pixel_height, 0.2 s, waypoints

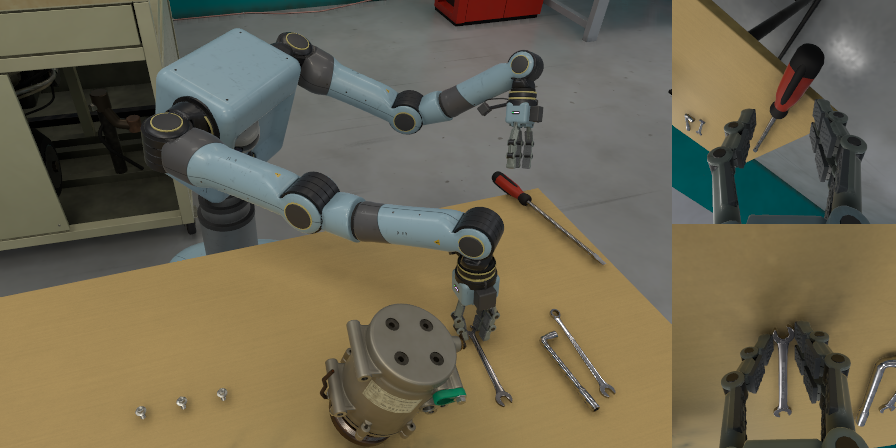R 260 813 638, 12 99 -8, 96 -9 26, 22. L 441 755 1093, -3 85 -53, 62 44 65, 54. Camera 824, 1 65 76, 100 -1 0

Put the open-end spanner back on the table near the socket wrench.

R480339011493486494496 L519172057518511491500
